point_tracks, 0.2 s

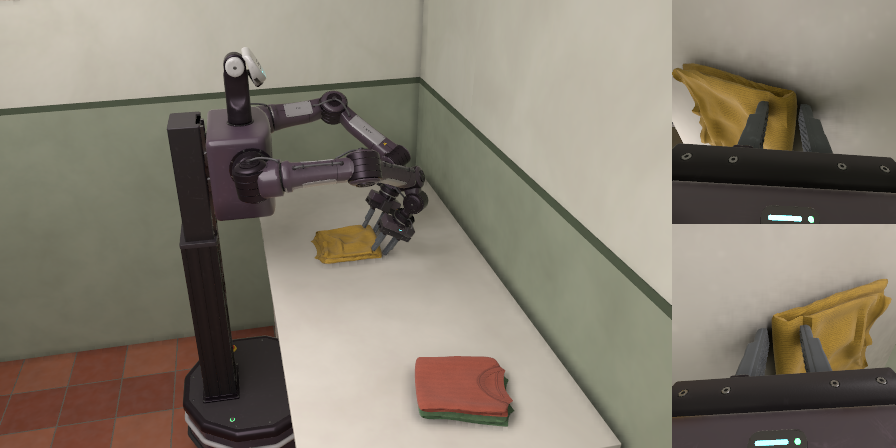R 146 82 2003, -50 73 47, -86 -33 -39, 33. L 121 9 2132, -45 86 25, 87 36 33, 32. Base. Camera 1087, -2 -87 -49
0: (399.4, 221.3, 1.947)
1: (386.1, 250.5, 2.013)
2: (372.7, 245.4, 1.992)
10: (385.5, 195.7, 2.102)
11: (375.9, 228.2, 2.141)
12: (363.1, 222.8, 2.123)
base: (0.000, 0.000, 0.000)

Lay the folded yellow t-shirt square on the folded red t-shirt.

0: (398.0, 221.9, 1.947)
1: (384.8, 251.0, 2.014)
2: (371.4, 245.9, 1.993)
10: (384.2, 196.2, 2.103)
11: (374.7, 228.7, 2.141)
12: (361.9, 223.4, 2.123)
